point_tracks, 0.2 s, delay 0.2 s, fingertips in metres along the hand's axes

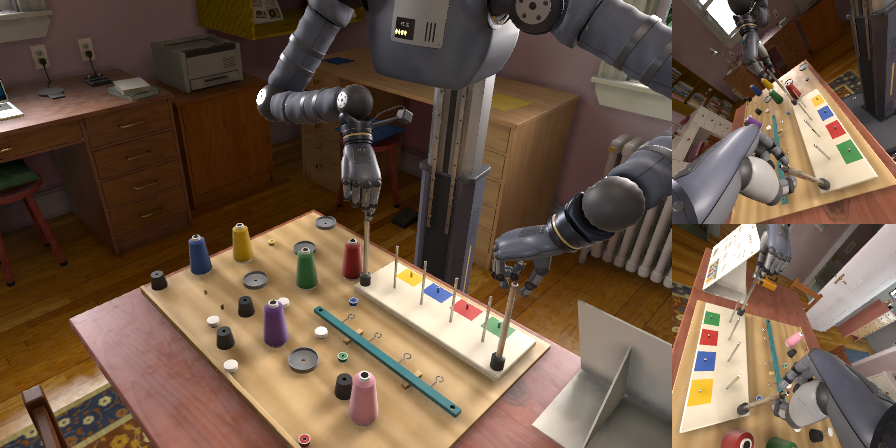R 66 -27 1055, 0 85 52, 12 52 -85, 7, tips 15 31 125, 15 63 126, 6 44 73, -10 41 64, -22 39 58. L 294 101 843, 1 85 52, 79 31 -52, 8, tips 15 -30 124, 15 -63 126, 6 -43 71, -10 -40 64, -21 -39 56. Base. Camera 746, -1 -85 -52
0: (368.9, 156.3, 0.992)
1: (365.7, 206.6, 1.067)
2: (368.0, 213.2, 1.043)
3 thumb: (0.015, 0.031, 0.125)
4 index: (0.015, 0.063, 0.126)
5 middle: (0.006, 0.044, 0.073)
6 ring: (-0.010, 0.041, 0.064)
7 little: (-0.022, 0.039, 0.058)
10: (527.1, 222.0, 0.780)
11: (521.8, 287.4, 0.836)
12: (505.4, 281.1, 0.850)
13 thumb: (0.015, -0.030, 0.124)
14 index: (0.015, -0.063, 0.126)
15 middle: (0.006, -0.043, 0.071)
16 ring: (-0.010, -0.040, 0.064)
17 little: (-0.021, -0.039, 0.056)
base: (0.000, 0.000, 0.000)

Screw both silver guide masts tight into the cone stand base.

0: (368.8, 156.4, 0.992)
1: (362.2, 207.7, 1.063)
2: (372.1, 212.3, 1.047)
3 thumb: (0.014, 0.030, 0.125)
4 index: (0.015, 0.062, 0.125)
5 middle: (0.006, 0.044, 0.074)
6 ring: (-0.010, 0.041, 0.065)
7 little: (-0.022, 0.040, 0.059)
10: (527.6, 222.0, 0.779)
11: (521.9, 284.1, 0.842)
12: (505.0, 284.3, 0.842)
13 thumb: (0.015, -0.031, 0.125)
14 index: (0.015, -0.062, 0.126)
15 middle: (0.006, -0.043, 0.074)
16 ring: (-0.010, -0.040, 0.065)
17 little: (-0.021, -0.038, 0.058)
base: (0.000, 0.000, -0.001)
